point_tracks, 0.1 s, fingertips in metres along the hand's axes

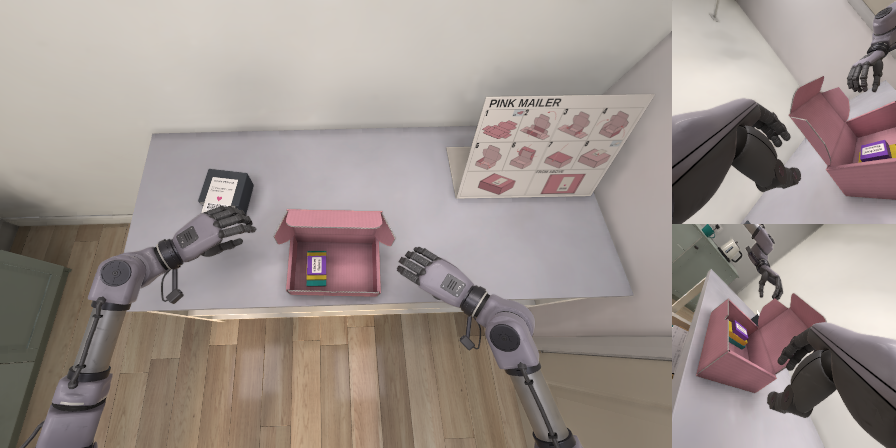R 182 115 702, -31 -17 93, -79 -51 -36, 42, tips 15 18 124, 23 75 125, 5 76 125, -13 75 121, -34 76 109. L -216 25 680, 58 -8 81, -61 62 50, 42, tips 15 -18 125, 23 -76 126, 5 -75 126, -13 -76 122, -34 -76 110. Base. Camera 1605, 0 -36 -93
0: (443.9, 290.1, 0.590)
1: (419.6, 276.7, 0.713)
2: (401.7, 265.1, 0.691)
3 thumb: (0.015, 0.018, 0.124)
4 index: (0.023, 0.075, 0.125)
5 middle: (0.005, 0.076, 0.125)
6 ring: (-0.013, 0.075, 0.121)
7 little: (-0.034, 0.076, 0.109)
10: (191.7, 240.5, 0.583)
11: (236.1, 241.4, 0.696)
12: (248.1, 225.5, 0.665)
13 thumb: (0.015, -0.018, 0.125)
14 index: (0.023, -0.076, 0.126)
15 middle: (0.005, -0.075, 0.126)
16 ring: (-0.013, -0.076, 0.122)
17 little: (-0.034, -0.076, 0.110)
base: (0.000, 0.000, 0.000)

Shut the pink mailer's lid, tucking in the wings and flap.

0: (461.0, 273.4, 0.587)
1: (424.7, 269.8, 0.704)
2: (412.7, 251.6, 0.682)
6 ring: (-0.013, 0.076, 0.121)
10: (189.7, 229.4, 0.593)
11: (239.8, 237.4, 0.694)
12: (246.8, 215.3, 0.669)
16 ring: (-0.013, -0.075, 0.122)
17 little: (-0.034, -0.076, 0.109)
